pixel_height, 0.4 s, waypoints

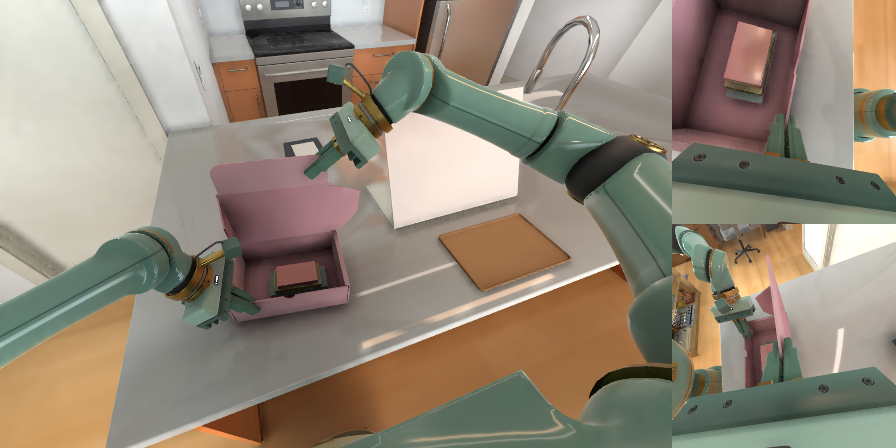R -43 273 388, -75 65 -13, -18 0 98, 2. L -159 466 221, 49 87 9, 18 0 -98, 3. Base. Camera 521, 0 73 68, 100 0 0

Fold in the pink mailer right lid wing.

R312172246529500505498 L252305055500500500497 B500500500
